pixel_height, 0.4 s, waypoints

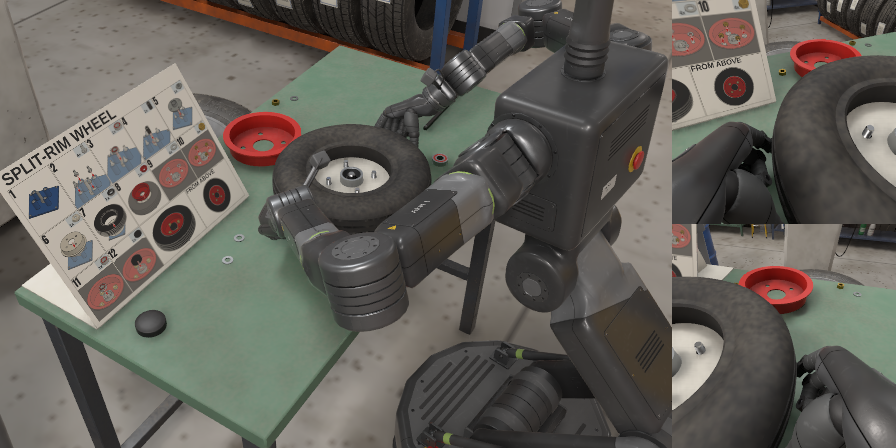R 115 895 1244, -25 84 -47, -79 10 61, 59, tips 5 -3 124, 14 99 125, 6 44 73, -10 41 65, -21 39 59. L -65 899 1015, 41 82 39, 79 -10 -61, 61, tips 4 4 124, 13 -100 125, 6 -44 73, -10 -40 65, -22 -39 59. Base. Camera 940, 0 66 75, 100 0 0

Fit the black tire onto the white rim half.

R398144049500500500512t511491500i502505499m500500501r500500500l500500500 L293231044500500501510t512508499i502495499m500500500r500500500l500500500 B500500500
